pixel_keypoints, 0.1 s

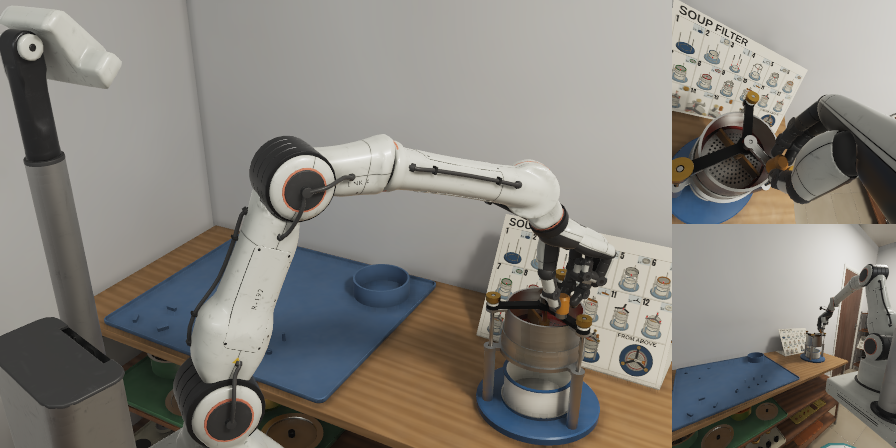R 424 137 1404, 4 91 41, 85 -25 47, 15, tips 22 46 176, 34 83 178, 9 82 177, -14 61 79, -31 60 72. Base. Camera 1036, -4 -90 -42

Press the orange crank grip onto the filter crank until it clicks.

R733520501724609504731604500t503525492i497487495m500490495r500500500l501499500 B500500500
